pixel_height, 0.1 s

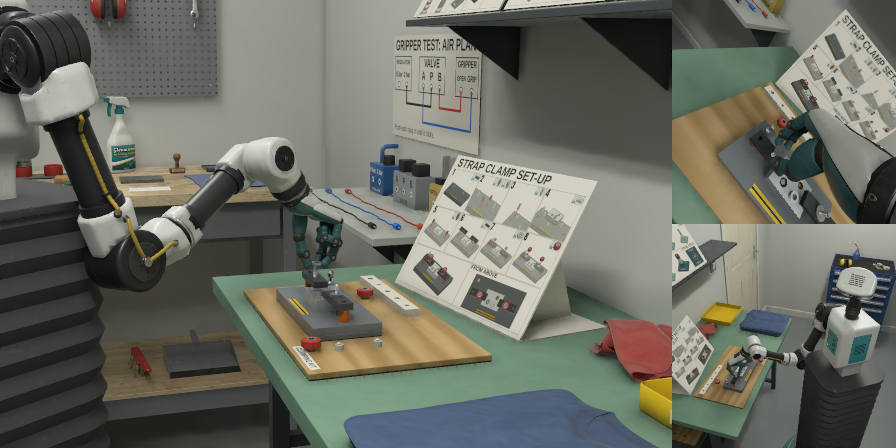R -37 379 1589, 0 100 0, 79 0 61, 16, tips 15 31 124, 24 61 126, 6 63 125, -10 42 59, -22 41 53. Base. Camera 481, 0 19 98, 100 0 0

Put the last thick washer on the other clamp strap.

R314261097500500500485t500506499i500498499m501496499r500500500l500500500 B500500500
